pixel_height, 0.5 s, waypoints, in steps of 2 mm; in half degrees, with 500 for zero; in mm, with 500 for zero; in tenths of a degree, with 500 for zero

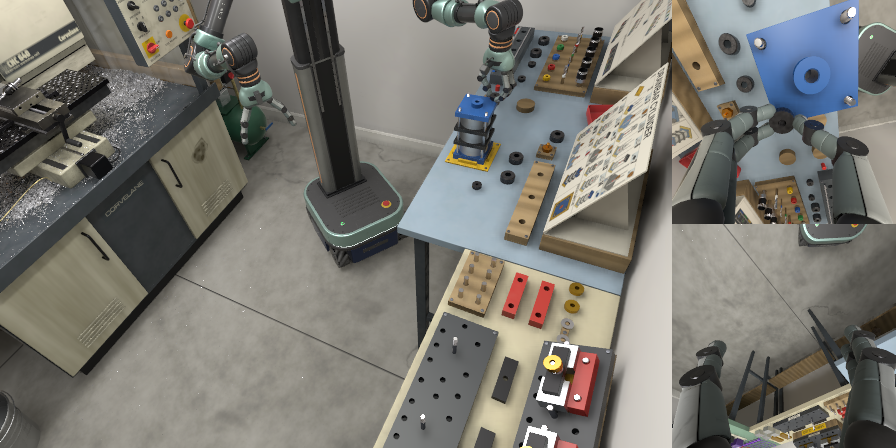R -314 769 1083, 7 99 -10, 91 -2 42, 126, tips 0 -75 146, 12 74 147, -12 74 147. L 350 819 1187, 0 100 0, -68 0 73, 18, tips 0 18 144, 12 -17 146, -12 -17 146. Base. Camera 1866, -11 74 66, 99 15 0

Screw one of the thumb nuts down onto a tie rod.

R267128549500500500500 L494093524500629500485t500479490i500517493m500516494
